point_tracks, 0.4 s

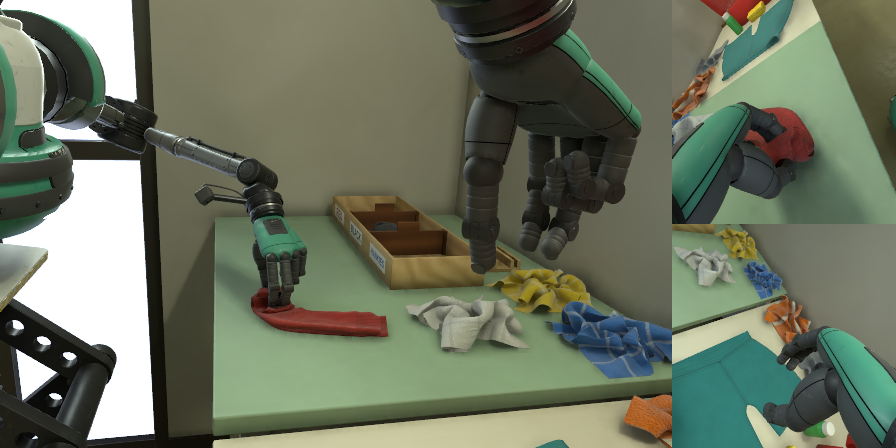R 117 12 354, -5 96 27, 78 -13 62, 49, tips 15 15 125, 23 79 126, 6 79 126, -10 40 66, -22 39 59. L -107 125 903, 0 98 18, -46 -16 88, 13, tips 17 -39 120, 23 -66 124, 6 -67 123, -10 -40 62, -21 -39 56. Base. Camera 377, 4 -96 -26
0: (541.4, 49.6, 0.322)
1: (481.6, 249.5, 0.333)
2: (542.3, 233.5, 0.375)
3: (0.015, 0.015, 0.125)
4: (0.023, 0.079, 0.126)
5: (0.006, 0.079, 0.126)
6: (-0.010, 0.040, 0.066)
7: (-0.022, 0.039, 0.059)
10: (269.8, 227.2, 0.882)
11: (267.9, 294.8, 0.917)
12: (274.8, 300.3, 0.889)
13: (0.017, -0.039, 0.120)
14: (0.023, -0.066, 0.124)
15: (0.006, -0.067, 0.123)
16: (-0.010, -0.040, 0.062)
17: (-0.021, -0.039, 0.056)
base: (0.000, 0.000, 0.000)

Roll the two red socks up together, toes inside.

0: (541.3, 49.5, 0.322)
1: (481.5, 249.3, 0.333)
2: (542.2, 233.4, 0.375)
5: (0.006, 0.079, 0.125)
7: (-0.021, 0.038, 0.059)
10: (270.7, 228.7, 0.878)
11: (267.2, 295.3, 0.920)
12: (277.4, 303.5, 0.878)
13: (0.015, -0.026, 0.124)
14: (0.024, -0.068, 0.126)
15: (0.006, -0.068, 0.125)
16: (-0.010, -0.041, 0.066)
17: (-0.021, -0.039, 0.059)
